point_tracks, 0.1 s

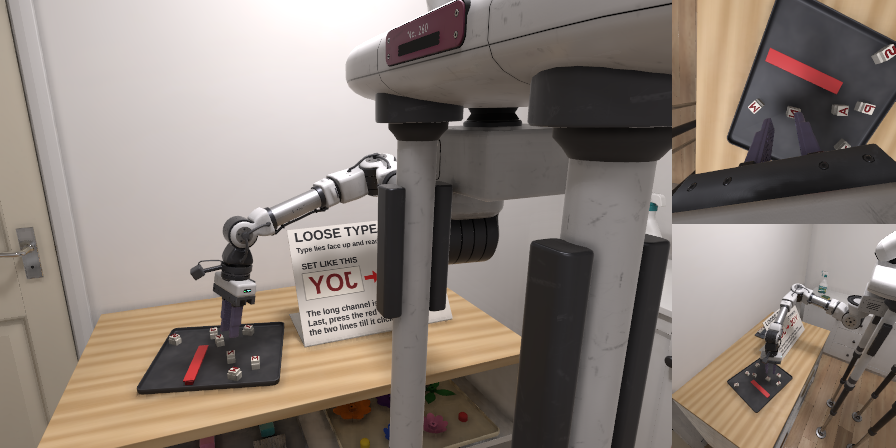R -241 238 965, -14 98 12, -66 -18 73, 30. Base. Camera 1358, -3 -97 -25
0: (234.3, 276.5, 0.950)
1: (234.0, 331.7, 0.947)
2: (223.6, 323.7, 0.983)
base: (0.000, 0.000, 0.000)

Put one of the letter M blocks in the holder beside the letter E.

0: (234.6, 284.6, 0.926)
1: (239.7, 340.9, 0.923)
2: (222.8, 335.5, 0.947)
